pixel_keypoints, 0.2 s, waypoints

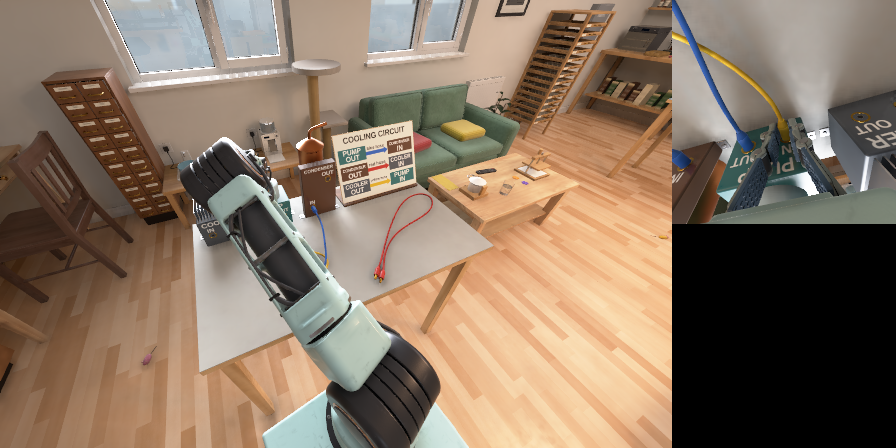R -264 -10 942, -11 53 84, -92 26 -29, 16. Base. Camera 704, 0 -73 -69

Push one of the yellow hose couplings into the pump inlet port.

R426464506433491504427493510 B500500500
